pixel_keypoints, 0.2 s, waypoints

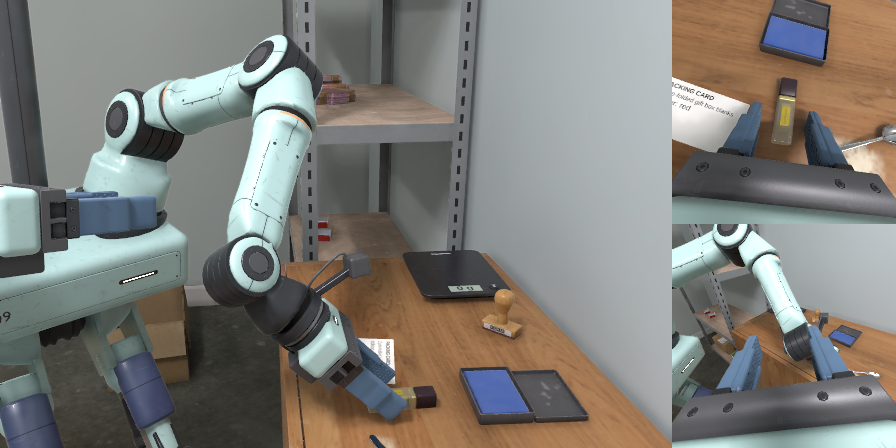R -197 -14 556, 66 -8 75, 75 9 -65, 56. L 58 193 703, 71 64 30, 12 31 -94, 52. Camera 1171, 0 -95 -32

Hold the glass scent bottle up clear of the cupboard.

R148492500 L476657502556775502544722501
